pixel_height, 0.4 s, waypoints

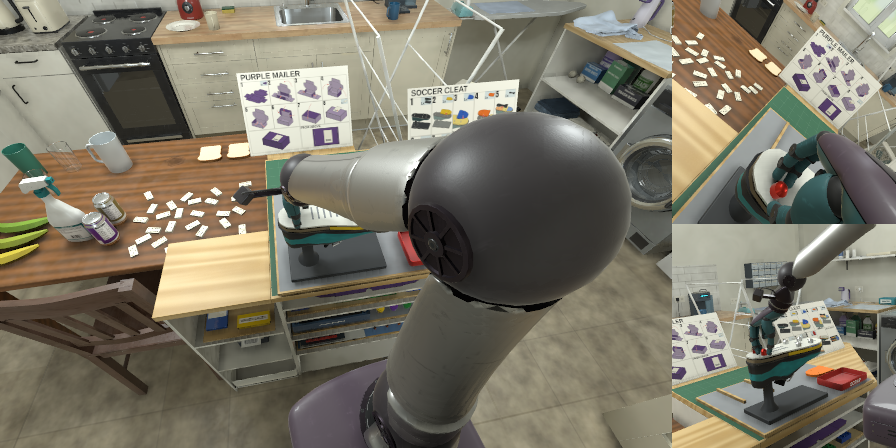R -93 524 471, 0 100 -1, -26 1 97, 21, tips 15 29 125, 24 65 126, 7 64 125, -10 40 66, -21 39 59. Base. Camera 754, 0 76 65, 100 0 0

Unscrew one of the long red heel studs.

R294216231501577499501t500501500i499500500m500501500r500501500l499500500 B500499500
